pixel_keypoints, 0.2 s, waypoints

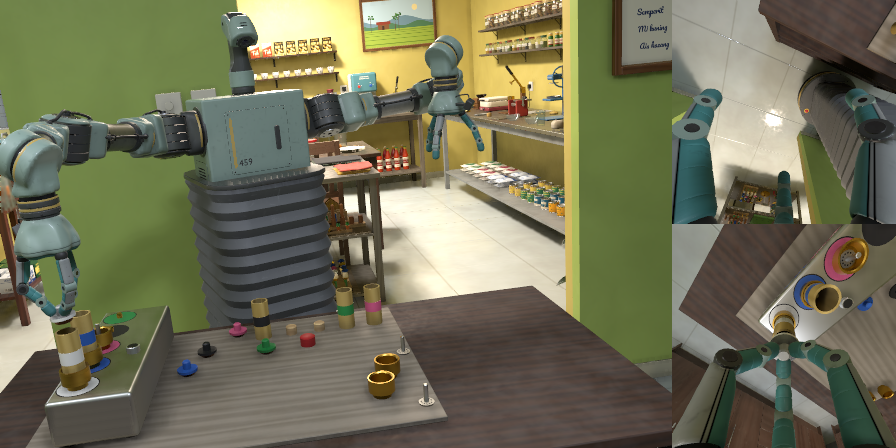R -443 132 1018, 10 97 23, 93 -17 31, 10, tips 0 -14 146, 12 7 146, -9 5 146. L 291 -193 1635, 9 97 23, -52 25 -82, 142, tips 0 82 147, 71 -41 147, -71 -41 147. Base. Camera 561, -10 -97 -23

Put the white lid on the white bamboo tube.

R211513501220622502233618499t500510496i487492493m513493492 L608317500 B500500500
